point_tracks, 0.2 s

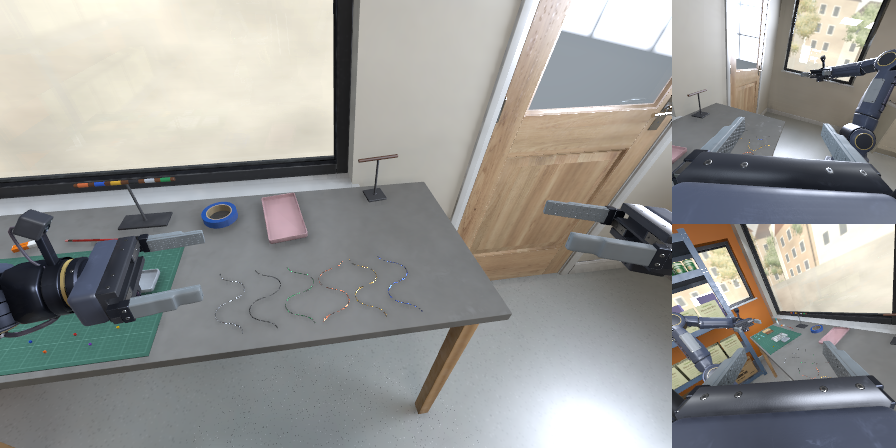R 305 -1 400, -93 -18 32, 36 -38 85, 110. L -195 53 412, 95 -16 29, 32 54 -78, 110. Base. Camera 649, 0 -76 -65
0: (682.1, 240.4, 0.361)
1: (581.2, 243.6, 0.344)
2: (552.6, 206.1, 0.455)
10: (89.0, 280.4, 0.377)
11: (190.1, 296.5, 0.361)
12: (194.4, 235.0, 0.462)
base: (0.000, 0.000, 0.000)

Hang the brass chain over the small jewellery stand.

0: (681.7, 240.1, 0.364)
1: (581.8, 243.1, 0.346)
2: (553.0, 206.1, 0.457)
10: (92.0, 279.1, 0.379)
11: (192.8, 295.2, 0.362)
12: (196.6, 234.3, 0.464)
base: (0.025, -0.030, 0.085)
